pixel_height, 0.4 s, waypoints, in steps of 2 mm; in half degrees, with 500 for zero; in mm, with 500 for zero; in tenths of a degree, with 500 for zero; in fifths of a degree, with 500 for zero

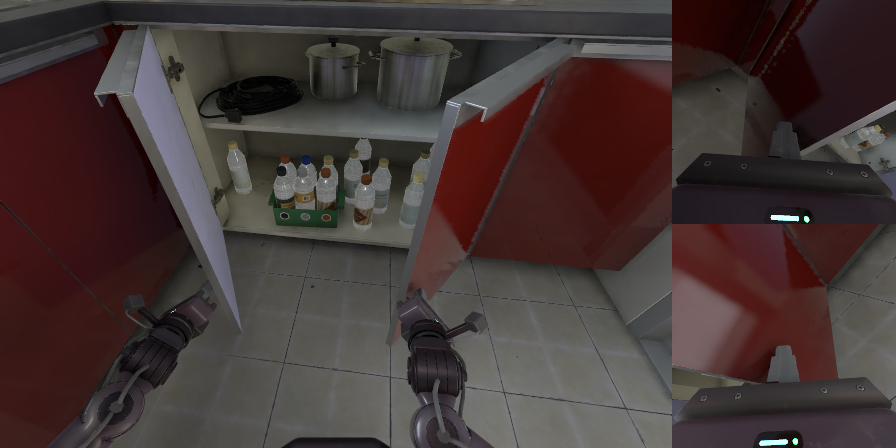R 181 554 359, 16 39 90, 65 65 -40, 0. L -294 576 395, 6 33 94, 83 -54 14, 0. Base. Head 0 44. Camera 873, 0 69 72, 100 0 0

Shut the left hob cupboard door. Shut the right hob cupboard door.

R391265160505501508500 L246269149500498500500 B500500500 E500500
